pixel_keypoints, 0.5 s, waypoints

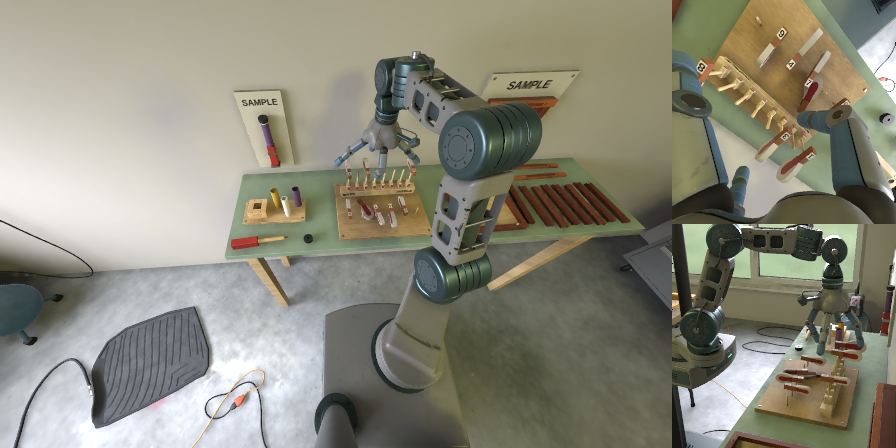R 129 -189 721, -1 55 84, -100 4 -3, 160, tips 0 -126 136, 37 0 158, 0 124 138, -89 0 158. Base. Camera 646, 0 -57 -82

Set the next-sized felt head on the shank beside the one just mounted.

R558372467573444417527401523t500500500i500500500m500502498r500500501 B501500500
